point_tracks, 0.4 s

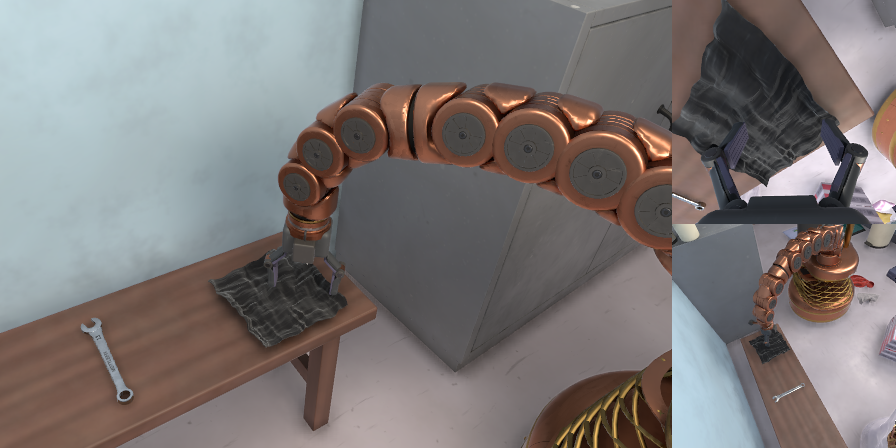R -54 101 945, -9 78 62, 99 14 -2, 90. Camera 1023, 9 -78 -62
0: (306.9, 228.1, 0.871)
1: (269.8, 279.2, 0.946)
2: (335.0, 288.3, 0.944)

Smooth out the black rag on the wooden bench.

0: (307.0, 224.9, 0.867)
1: (269.9, 276.6, 0.943)
2: (335.3, 285.6, 0.940)
